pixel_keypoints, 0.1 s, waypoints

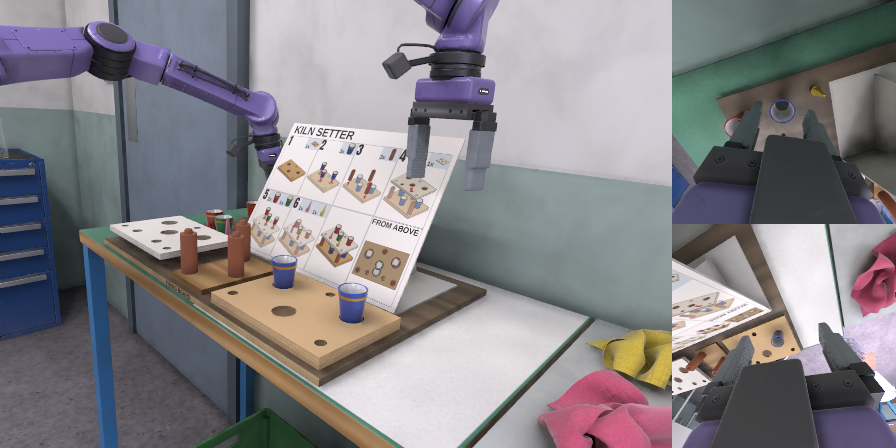R 144 -66 591, -6 97 25, 55 24 -80, 94. L -150 -73 1115, 14 94 30, 31 25 -92, 60. Base. Camera 307, 6 -97 -25

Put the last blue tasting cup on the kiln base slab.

R616286501 L432403506
